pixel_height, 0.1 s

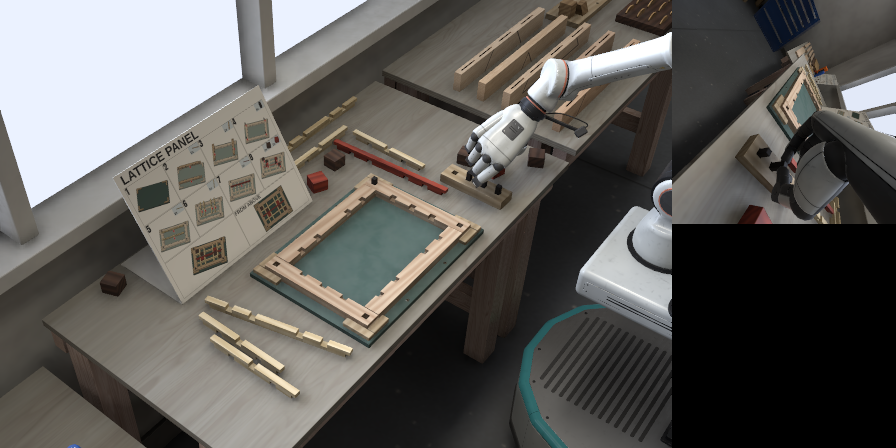R 336 1286 1591, -33 90 27, -63 0 -77, 0, tips 24 51 154, 26 79 156, 9 62 92, -14 58 82, -30 58 74. Base. Camera 1318, 0 67 74, 100 0 0

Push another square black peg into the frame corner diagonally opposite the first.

R479170061t500504498i501496498m500501498r499502499l500500499 B500500500
